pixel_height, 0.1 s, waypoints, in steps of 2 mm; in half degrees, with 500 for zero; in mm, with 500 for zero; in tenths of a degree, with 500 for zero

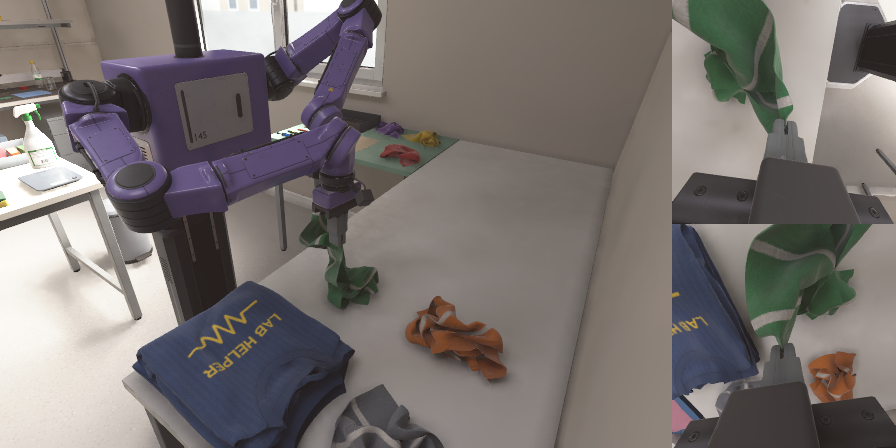R 4 429 673, 1 100 0, 71 0 71, 2. L -31 428 849, 0 100 -1, -72 0 69, 2. Base. Camera 1416, 0 50 86, 100 0 0

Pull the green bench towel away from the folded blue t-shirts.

R332216515501537501498 L336181515501499500498 B500500500
